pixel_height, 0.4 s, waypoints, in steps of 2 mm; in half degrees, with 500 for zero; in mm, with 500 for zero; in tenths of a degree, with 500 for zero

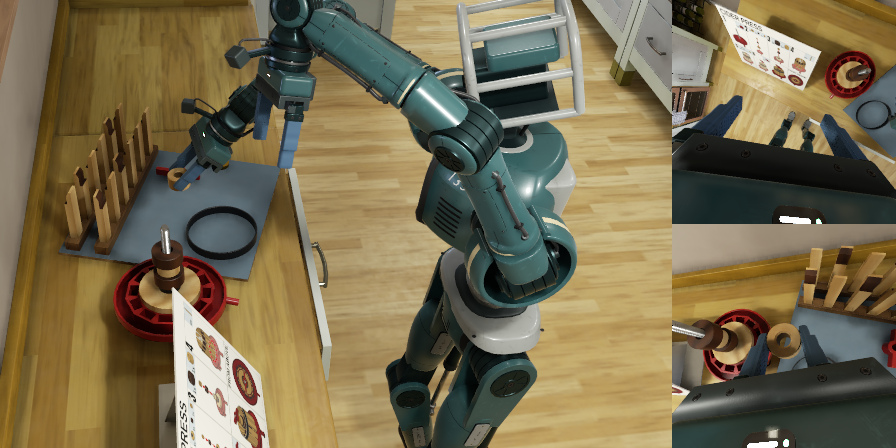R -241 1085 1321, -65 73 -21, -31 0 95, 42. L -42 766 1018, -13 94 -32, -36 26 90, 110. Base. Camera 2239, 5 67 74, 100 -7 0

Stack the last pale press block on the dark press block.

R182194608499478504490 L271144736
